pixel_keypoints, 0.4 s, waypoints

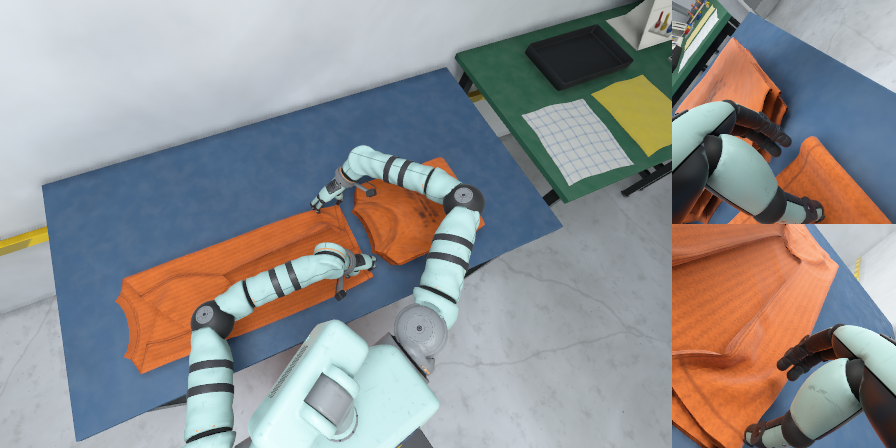R -24 -54 1082, -6 41 91, -92 34 -21, 53, tips 12 6 105, 18 73 105, 3 72 105. L 65 135 1003, -7 40 91, -91 35 -22, 53, tips 12 -6 105, 18 -72 106, 3 -72 106. Base. Camera 1821, 6 -41 -91

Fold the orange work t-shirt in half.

R491455529502476527478489526t500499500i500500500m500500500 L525556535506582531531567532t500501500i500500500m500500500 B500500500
